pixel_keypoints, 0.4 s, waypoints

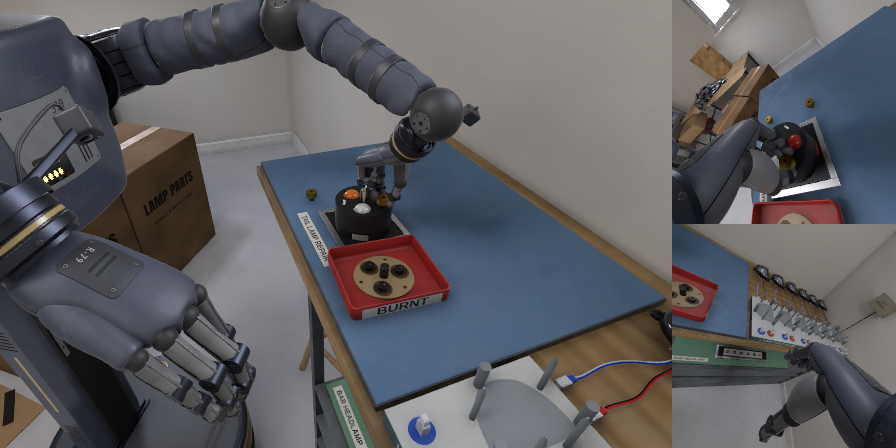R -135 117 328, -1 81 59, 98 11 -14, 96, tips 15 -12 123, 21 106 124, 4 106 125, -13 107 122, -28 104 102. L 91 -51 732, -1 81 59, 56 49 -66, 16, tips 16 -31 124, 24 -62 126, 7 -63 125, -10 -40 63, -21 -39 57. Base. Camera 497, 1 -81 -59

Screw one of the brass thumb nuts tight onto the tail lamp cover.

R298544499 L553369500547463504547454495t501485495i498508497m499507497r500500495l500500497 B500500500
